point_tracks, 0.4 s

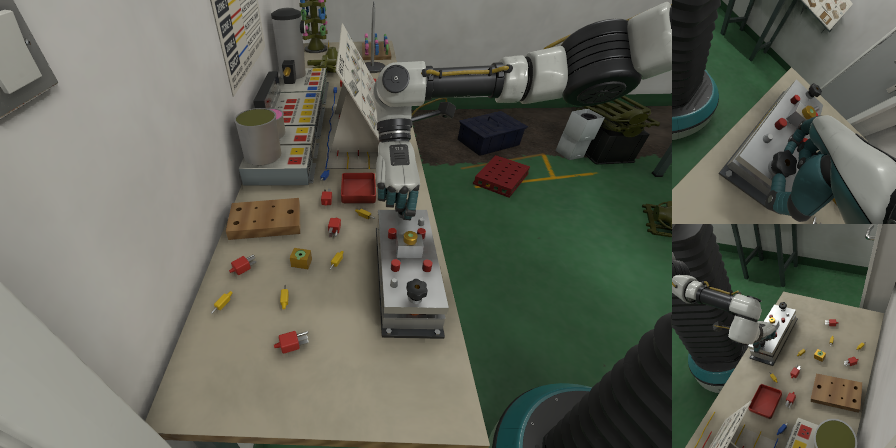R 132 -27 722, 3 75 66, 5 66 -75, 16, tips 19 25 107, 18 68 108, 6 45 63, -10 43 56, -22 42 51. Base. Camera 550, -4 -74 -67
0: (407.1, 157.8, 0.643)
1: (399.3, 204.0, 0.736)
2: (402.7, 215.5, 0.709)
3: (0.019, 0.025, 0.107)
4: (0.018, 0.068, 0.108)
5: (0.006, 0.045, 0.063)
6: (-0.010, 0.043, 0.056)
7: (-0.022, 0.042, 0.051)
base: (0.000, 0.000, 0.000)

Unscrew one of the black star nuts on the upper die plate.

0: (407.4, 157.4, 0.645)
1: (406.7, 202.4, 0.739)
2: (396.3, 215.3, 0.711)
3: (0.017, 0.019, 0.107)
4: (0.016, 0.077, 0.107)
5: (0.006, 0.043, 0.070)
6: (-0.010, 0.041, 0.062)
7: (-0.021, 0.040, 0.056)
base: (0.000, 0.000, 0.001)
